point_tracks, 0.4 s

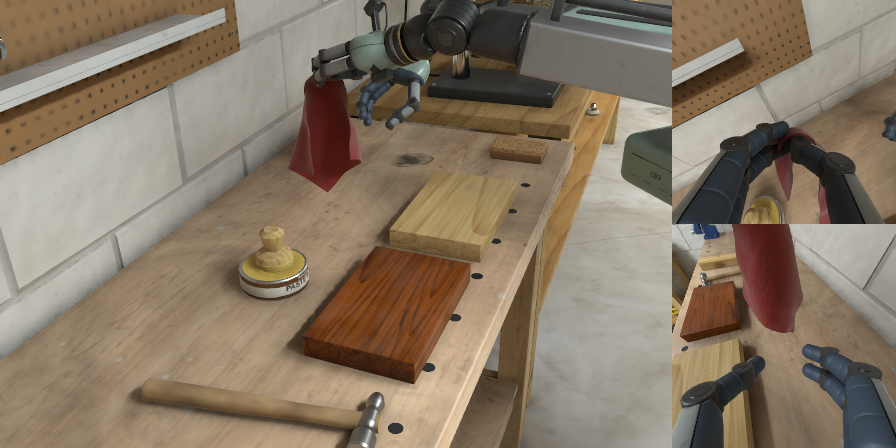R 79 -195 1309, -49 85 -22, -75 -28 59, 40, tips 0 -29 145, 12 28 147, -12 28 147. L -21 -237 1124, -73 13 67, 67 2 74, 0, tips 0 4 145, 12 -3 148, -12 -1 145. Camera 615, -5 -88 -47
0: (408.3, 65.5, 1.335)
1: (391.1, 120.6, 1.291)
2: (365.4, 114.3, 1.327)
3: (0.000, -0.029, 0.145)
4: (0.012, 0.028, 0.147)
5: (-0.012, 0.028, 0.147)
10: (380.6, 51.5, 1.044)
11: (325.9, 74.3, 1.131)
12: (317.2, 72.1, 1.117)
13: (0.000, 0.004, 0.145)
14: (0.012, -0.003, 0.148)
15: (-0.012, -0.001, 0.145)

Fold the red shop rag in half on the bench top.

0: (408.3, 65.5, 1.335)
1: (391.2, 120.6, 1.291)
2: (365.2, 114.2, 1.327)
3: (0.000, -0.029, 0.146)
10: (377.2, 50.9, 1.040)
11: (324.4, 73.1, 1.130)
12: (315.9, 74.1, 1.116)
13: (0.000, -0.010, 0.137)
14: (0.012, 0.011, 0.141)
15: (-0.012, 0.007, 0.141)
